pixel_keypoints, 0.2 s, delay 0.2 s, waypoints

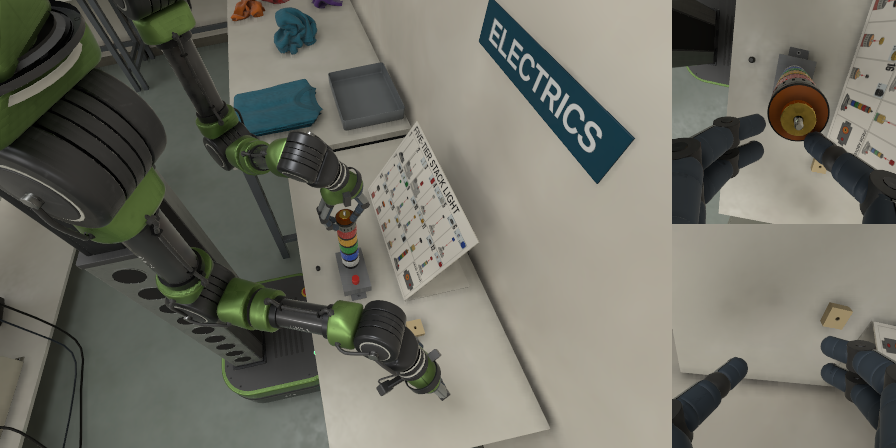R 188 294 721, 35 32 88, -53 -70 47, 56, tips 0 -37 145, 12 37 147, -12 36 147. L 18 -11 811, 5 57 82, 95 -27 13, 30, tips 0 24 146, 12 -23 147, -12 -23 146. Base. Camera 947, -9 -56 -83

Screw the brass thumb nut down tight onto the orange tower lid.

R580711501602736499576683503t500501500i500500500m500500500 L506430519517472523498491507t500499500i500501500m500501500 B500500500
